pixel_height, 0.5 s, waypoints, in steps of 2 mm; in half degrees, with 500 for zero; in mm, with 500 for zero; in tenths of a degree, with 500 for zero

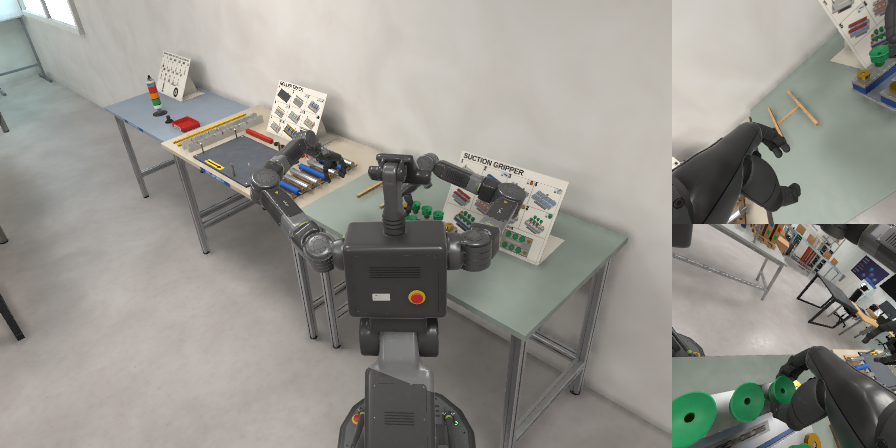R 123 1096 1669, -1 100 -1, -100 -1 -3, 26, tips 15 25 124, 24 66 125, 6 66 125, -10 42 56, -21 41 51. L -111 1025 1875, 1 100 0, -79 1 -61, 47, tips 15 -16 124, 24 -77 125, 6 -77 125, -10 -41 66, -22 -40 59. Base. Camera 2066, -6 55 83, 99 11 0

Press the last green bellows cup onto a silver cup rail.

R399217477500500500485t504534487i497482493m500483493r500501499l500501500 L334176520500500500501t501500500i500500500m500500500r500500500l500500500 B500500500
